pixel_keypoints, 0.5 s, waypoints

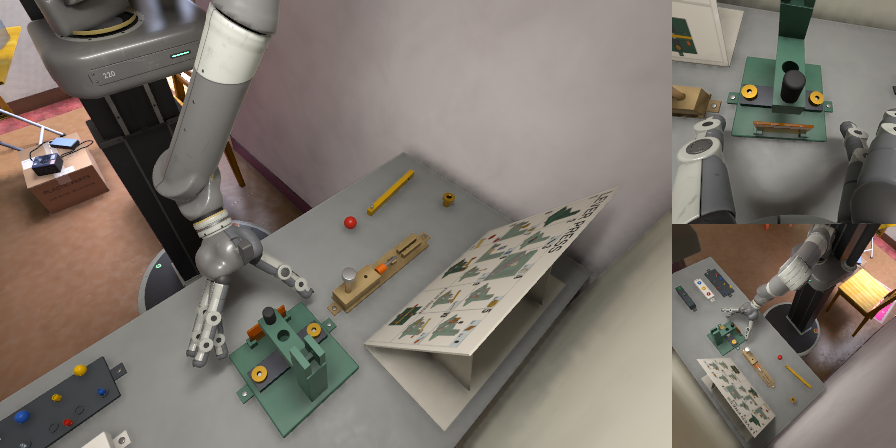R -131 168 642, 42 89 20, -74 46 -49, 152, tips 0 -93 176, 30 125 157, 0 90 178, -30 125 157. Camera 667, 0 -64 -76

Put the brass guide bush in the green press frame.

R393543499461592497384670502t500509500i500500500m500491500r500499500
